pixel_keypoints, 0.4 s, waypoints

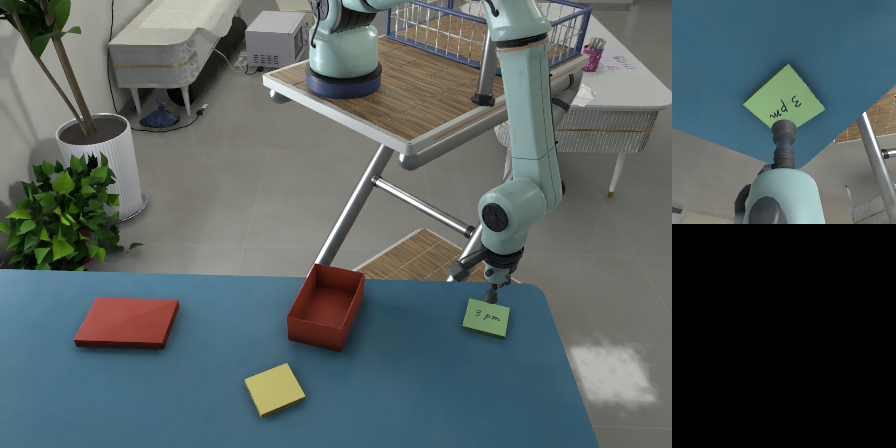R 277 134 1026, 0 80 60, -68 -44 59, 40. Camera 778, 0 -80 -60

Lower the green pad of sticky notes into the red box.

R659563528652640538644632515
